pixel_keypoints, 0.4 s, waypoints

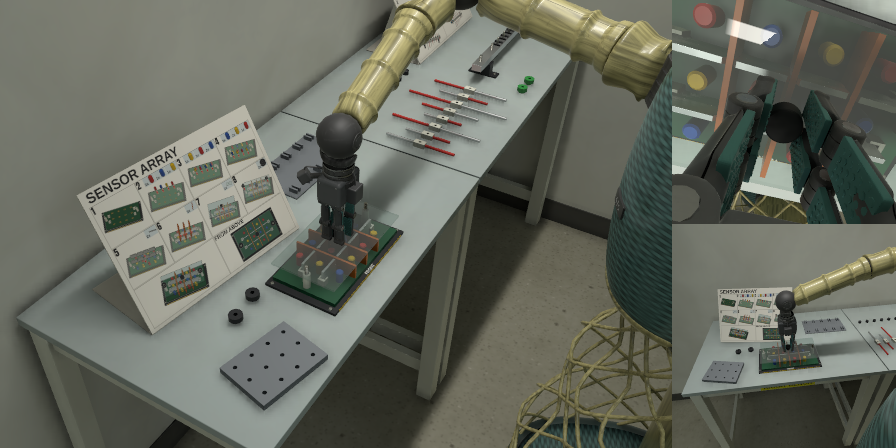R 3 12 1514, -1 77 64, 52 -54 66, 23. Camera 1058, 1 -77 -64

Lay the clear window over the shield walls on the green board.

R501439501498512506503504496
